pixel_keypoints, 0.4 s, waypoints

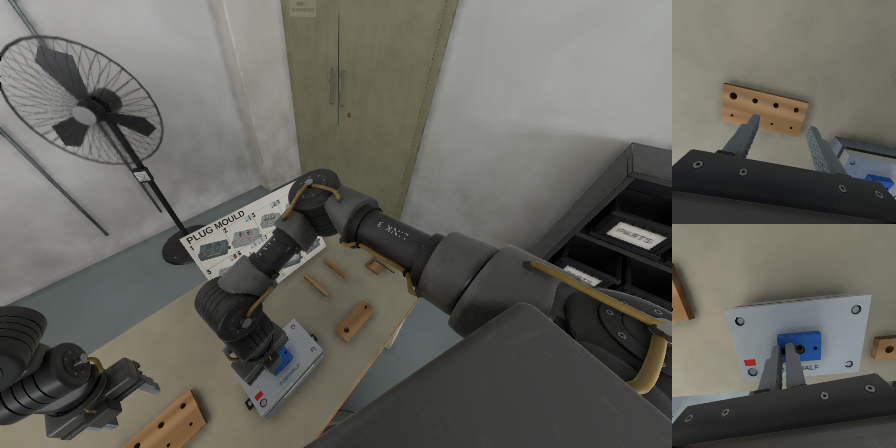R -161 345 550, 0 72 69, 59 -56 59, 7. L -416 371 460, 0 72 69, 69 -50 53, 65. Base. Camera 733, 0 -72 -69

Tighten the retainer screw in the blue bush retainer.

R423683497431708513438708483 L254751498321740499273798499
